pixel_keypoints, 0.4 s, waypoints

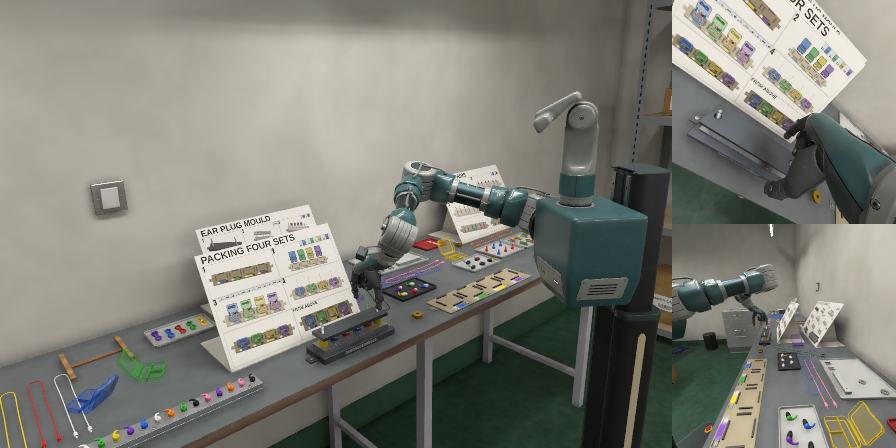R 80 194 1275, 4 96 28, -61 -20 77, 49, tips 15 2 124, 15 90 126, 6 43 75, -10 40 66, -21 39 60. Base. Camera 668, -5 -96 -27

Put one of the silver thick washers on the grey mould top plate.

R540528575546593581535585565t501518482i501483482m500501501r500500500l500500500 B500500500
